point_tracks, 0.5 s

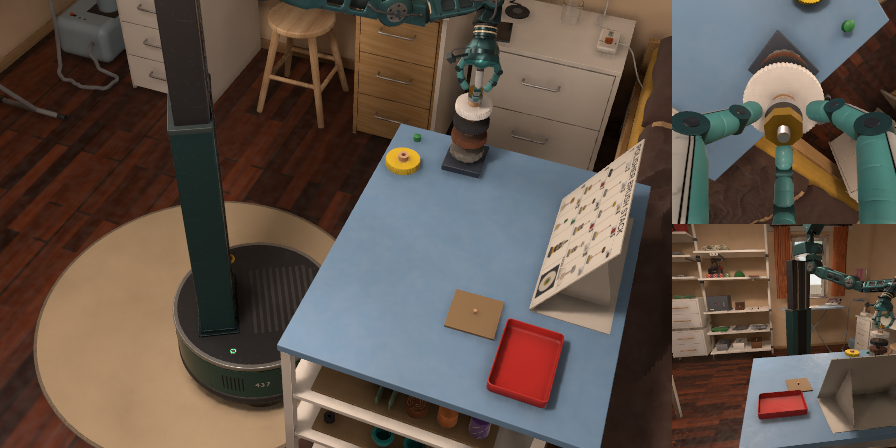R 376 -360 2205, -1 71 71, 16 -70 70, 48, tips 0 -32 152, 28 16 152, -28 16 152. Base. Camera 1545, 1 -71 -70
0: (481.4, 50.1, 2.120)
1: (474.9, 95.9, 2.181)
2: (475.9, 81.2, 2.229)
3: (0.000, -0.032, 0.152)
4: (0.028, 0.016, 0.152)
5: (-0.028, 0.016, 0.152)
base: (0.000, 0.000, 0.000)

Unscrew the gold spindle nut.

0: (481.6, 50.2, 2.120)
1: (475.5, 93.7, 2.189)
2: (475.7, 83.5, 2.222)
3: (0.000, -0.021, 0.152)
4: (0.017, 0.010, 0.152)
5: (-0.018, 0.011, 0.152)
